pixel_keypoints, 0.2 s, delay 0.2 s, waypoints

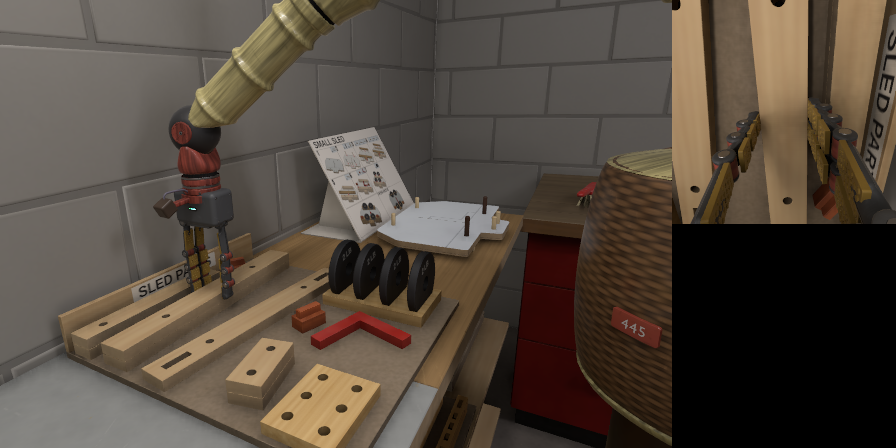R -225 111 797, 3 96 30, -89 -11 45, 49. Base. Camera 390, -3 -96 -29

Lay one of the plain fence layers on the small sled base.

R369495500390592503366584497
